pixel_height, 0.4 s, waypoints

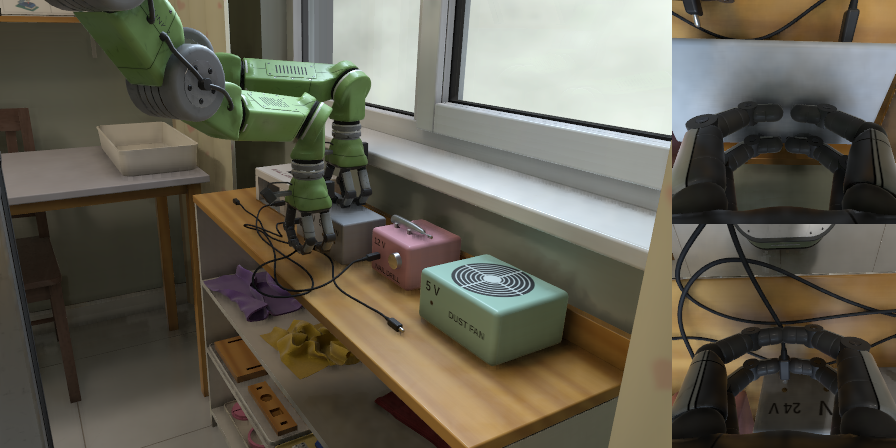R -49 406 1005, 0 100 0, -48 0 88, 0, tips 18 -6 129, 18 4 129, -18 12 130, -18 -11 130. L 24 359 1144, 1 100 1, -48 0 88, 6, tips 18 13 126, 18 -9 125, -18 -9 126, -18 9 126. Base. Camera 436, 0 33 94, 100 -1 0

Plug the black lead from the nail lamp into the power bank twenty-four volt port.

R316249031500499499500t500514490i500478483m500477484r500523483 L343211066500500501512t500504504i500493504m500492504r500507504 B500500500
